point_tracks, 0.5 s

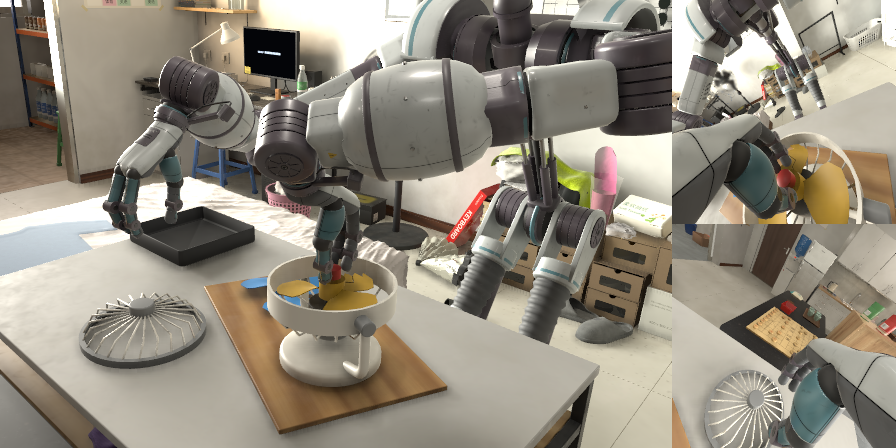R -324 -8 1080, -2 94 35, -64 26 -73, 57, tips 21 19 153, 34 96 155, 9 96 154. L -5 65 970, -4 93 37, -41 32 -85, 33, tips 21 -31 153, 33 -85 154, 9 -84 154. Camera 586, 3 -93 -36
0: (144.9, 152.2, 1.037)
1: (168.8, 213.3, 1.107)
2: (131.6, 224.3, 1.052)
3: (0.021, 0.019, 0.153)
4: (0.034, 0.096, 0.155)
5: (0.009, 0.096, 0.154)
10: (335.0, 192.1, 0.926)
11: (324.8, 270.5, 0.947)
12: (338.7, 257.9, 0.992)
13: (0.021, -0.031, 0.153)
14: (0.033, -0.085, 0.154)
15: (0.009, -0.084, 0.154)

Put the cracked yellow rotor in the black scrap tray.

0: (145.0, 151.5, 1.037)
1: (168.9, 212.8, 1.107)
2: (131.7, 223.7, 1.052)
10: (333.9, 191.5, 0.927)
11: (317.3, 267.2, 0.957)
12: (346.2, 260.6, 0.983)
